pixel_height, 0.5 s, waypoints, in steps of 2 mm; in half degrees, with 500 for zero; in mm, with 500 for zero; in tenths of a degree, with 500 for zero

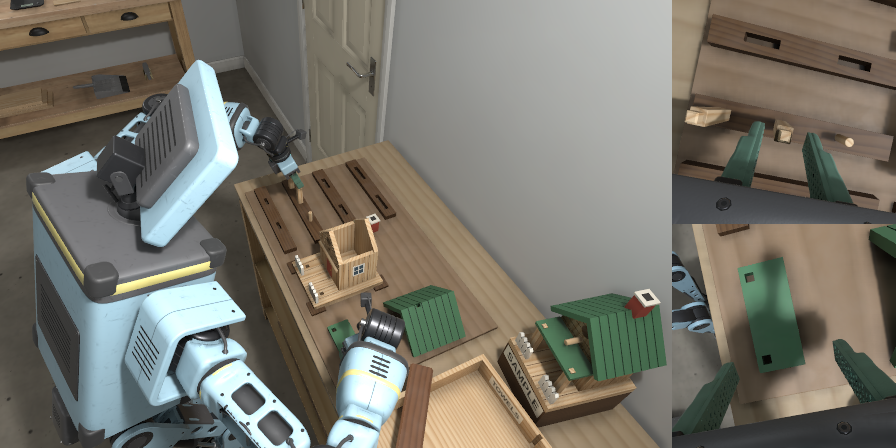R 61 989 523, -14 94 31, 91 -1 42, 90. L -124 955 1081, 31 94 15, 41 1 -91, 38. Base. Camera 1923, 0 73 68, 100 0 0

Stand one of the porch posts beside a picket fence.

R361348468 L299185469500500500493
